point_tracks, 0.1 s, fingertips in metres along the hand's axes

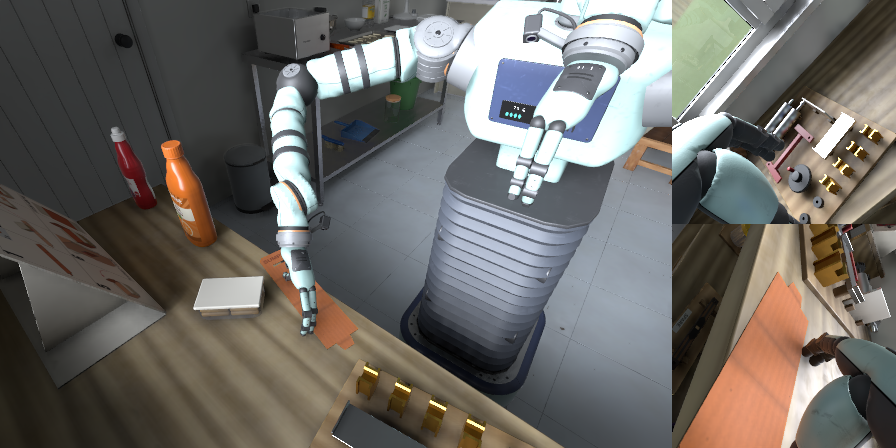R -76 153 671, -26 82 51, 36 57 -73, 81, tips 10 -31 89, 16 110 90, 3 111 91. L 221 -57 397, 2 78 63, 61 -51 61, 81, tips 13 10 103, 18 -89 104, 3 -90 105. Camera 1258, -2 -78 -63
0: (309.2, 254.8, 0.610)
1: (287.8, 285.2, 0.708)
2: (302.8, 324.6, 0.634)
3 thumb: (0.010, -0.031, 0.089)
4 index: (0.016, 0.110, 0.090)
5 middle: (0.003, 0.111, 0.091)
10: (575.2, 57.0, 0.322)
11: (542.7, 154.5, 0.428)
12: (518.7, 192.2, 0.366)
13 thumb: (0.013, 0.010, 0.103)
14 index: (0.018, -0.089, 0.104)
15 middle: (0.003, -0.090, 0.105)

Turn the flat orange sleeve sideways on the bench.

0: (320.4, 256.3, 0.612)
1: (295.0, 289.6, 0.704)
2: (319.1, 326.4, 0.635)
3 thumb: (0.014, -0.031, 0.089)
4 index: (0.020, 0.108, 0.092)
5 middle: (0.003, 0.110, 0.091)
10: (574.2, 57.3, 0.322)
11: (542.1, 154.6, 0.428)
12: (518.0, 192.5, 0.366)
